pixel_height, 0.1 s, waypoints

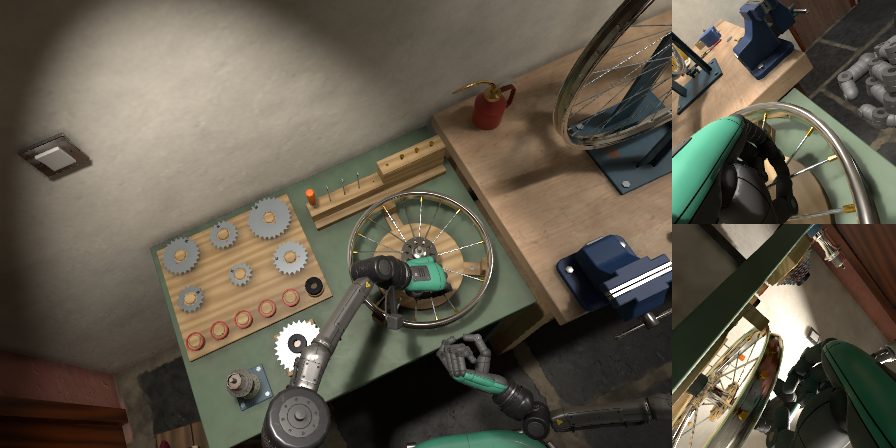R 138 1090 205, -18 -13 98, -98 -3 -18, 6, tips 17 32 107, 18 62 108, 6 43 74, -10 40 66, -22 39 60. L 88 1100 292, 10 99 -4, -98 9 -20, 0, tips 18 -39 106, 19 -52 108, 7 -44 65, -10 -42 57, -22 -42 52. Base. Camera 1181, -10 91 39, 99 11 0

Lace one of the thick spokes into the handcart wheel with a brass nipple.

R470323140486482492501t500499500i500500500m500500499r500500500l501500499 L425295082500514500500t501497498i500503498m500500500r500500500l501501501 B501500500
